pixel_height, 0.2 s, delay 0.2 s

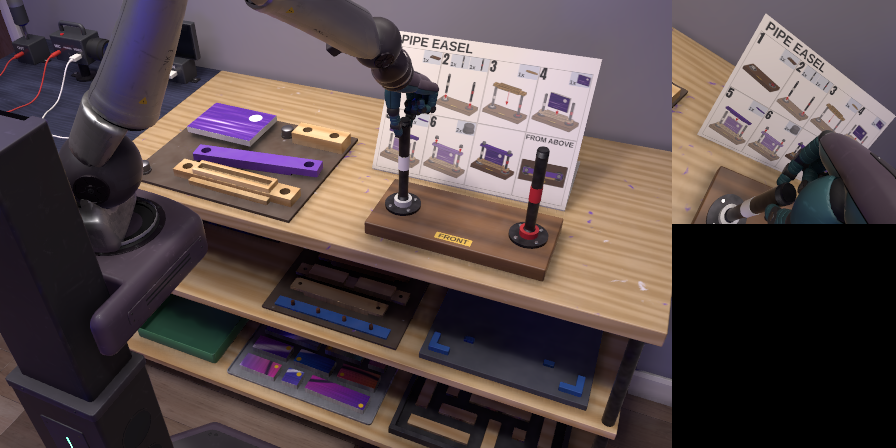R 97 632 1062, 0 100 0, 59 0 81, 11, tips 16 29 125, 16 64 126, 7 45 69, -10 42 62, -22 40 56. Base. Camera 847, -3 63 78, 100 4 0

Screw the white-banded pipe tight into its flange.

R403124215500500500496t485504500i514496500m500500499l500500500 B500500500
